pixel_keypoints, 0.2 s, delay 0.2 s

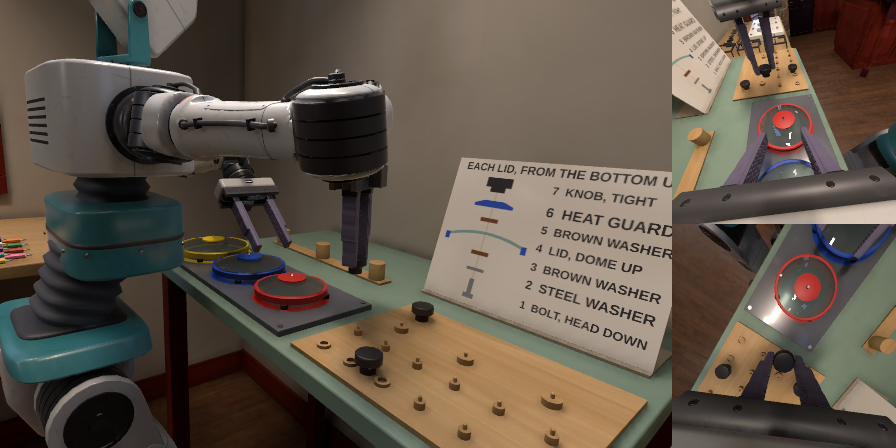R 33 56 730, -3 98 18, 43 -15 89, 38. L -134 38 879, 45 77 -45, -77 9 -63, 60. Base. Camera 308, 4 -98 -19

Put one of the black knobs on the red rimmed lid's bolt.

R473433572468534576474525565 L414462500 B500500500
